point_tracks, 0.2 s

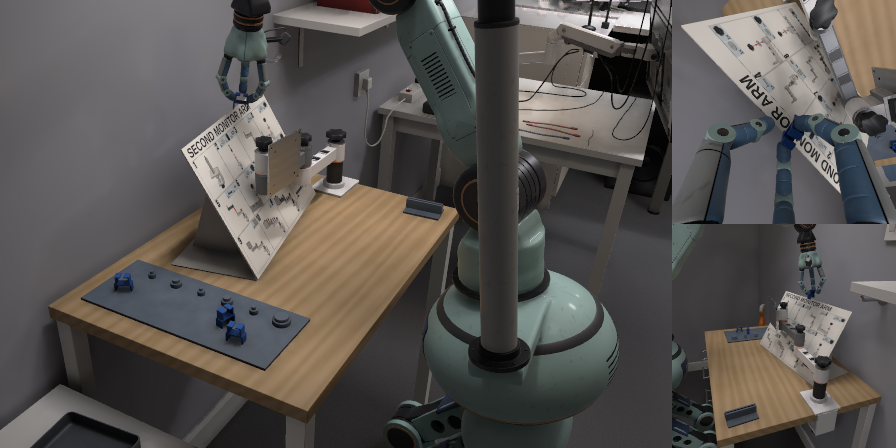R -201 -282 1414, -16 77 62, 3 63 -78, 29, tips 0 -21 146, 20 12 147, -20 11 147. Base. Camera 1529, 5 -88 -48
0: (245.6, 38.7, 1.340)
1: (242.1, 86.1, 1.433)
2: (240.4, 96.9, 1.395)
3: (0.000, -0.021, 0.146)
4: (0.020, 0.012, 0.147)
5: (-0.020, 0.011, 0.147)
base: (0.000, 0.000, 0.000)

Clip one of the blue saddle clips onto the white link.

0: (266.5, 42.5, 1.371)
1: (263.4, 90.3, 1.459)
2: (261.1, 97.4, 1.433)
3: (0.000, -0.021, 0.147)
4: (0.015, 0.010, 0.145)
5: (-0.014, 0.010, 0.145)
